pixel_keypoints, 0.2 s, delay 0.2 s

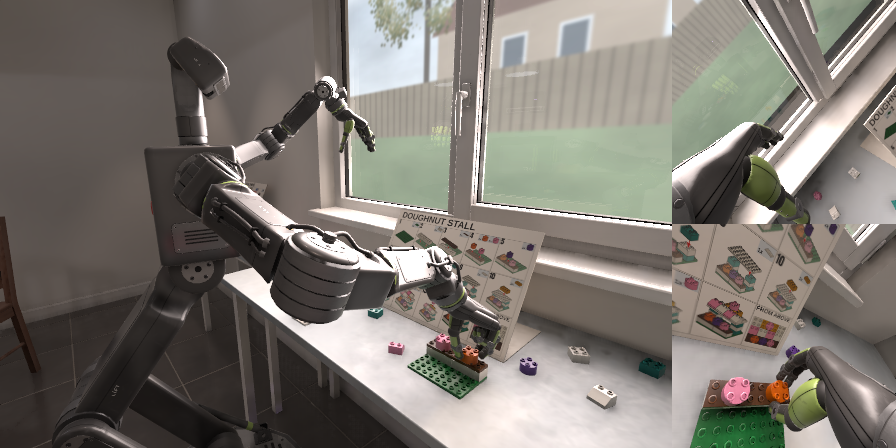R 274 260 707, 3 98 22, 98 -7 18, 29, tips 16 24 124, 24 68 125, 6 67 125, -10 43 56, -22 42 51. L 73 -260 1199, 3 97 22, -93 11 -35, 96, tips 15 12 123, 21 -106 124, 4 -106 125, -13 -107 122, -28 -104 102. Base. Camera 1234, -3 -97 -22

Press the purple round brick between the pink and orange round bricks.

R658586480638672480667667483t499493500i500508500m500509500r500498506l501498504 L520333500 B500500500
